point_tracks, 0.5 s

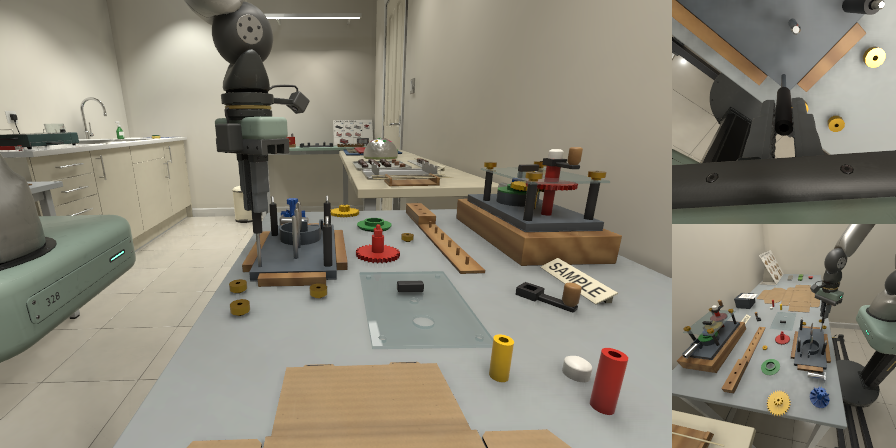R -119 -31 517, 1 96 27, 74 17 -64, 13. Base. Camera 1029, -1 -96 -28
0: (248.3, 117.3, 0.484)
1: (248.2, 200.4, 0.528)
2: (261.5, 203.4, 0.506)
base: (0.000, 0.000, 0.000)

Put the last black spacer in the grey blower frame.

0: (250.6, 150.1, 0.496)
1: (252.9, 229.4, 0.536)
2: (260.8, 231.9, 0.523)
